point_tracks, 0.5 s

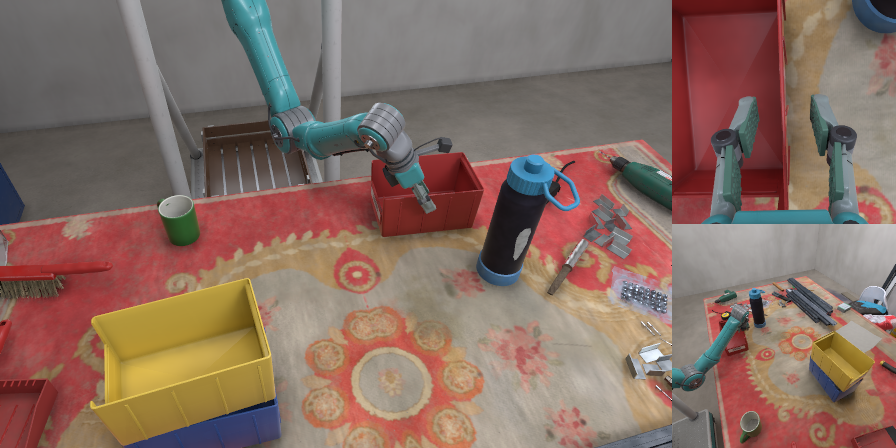R 202 -58 1126, 49 56 67, 15 70 -70, 44. Camera 853, 0 -72 -69
0: (403.3, 163.4, 1.046)
1: (420.6, 188.1, 1.148)
2: (428.3, 207.0, 1.104)

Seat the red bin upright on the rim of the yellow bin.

0: (402.4, 171.4, 1.061)
1: (419.7, 195.2, 1.163)
2: (427.2, 214.0, 1.118)
